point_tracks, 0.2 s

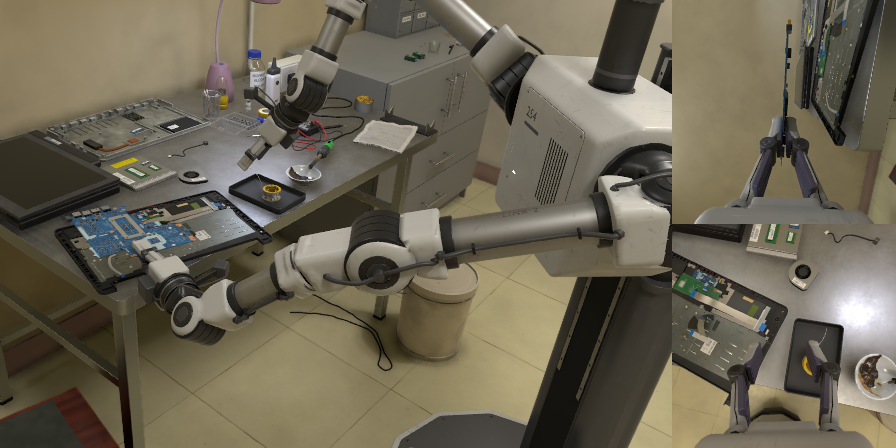R -190 -148 1481, -59 56 58, 38 -44 81, 57. L -341 46 1157, -60 -47 65, -11 85 52, 3. Camera 1511, 10 -86 -50
0: (279.8, 122.8, 1.411)
1: (242.2, 163.6, 1.449)
2: (258.8, 151.3, 1.512)
10: (170.9, 285.4, 1.079)
11: (141.2, 254.3, 1.163)
12: (140.7, 243.5, 1.151)

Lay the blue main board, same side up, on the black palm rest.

0: (256.1, 120.7, 1.372)
1: (220.2, 167.5, 1.395)
2: (231.1, 153.5, 1.461)
10: (170.4, 285.9, 1.079)
11: (140.7, 253.9, 1.162)
12: (140.2, 244.3, 1.151)
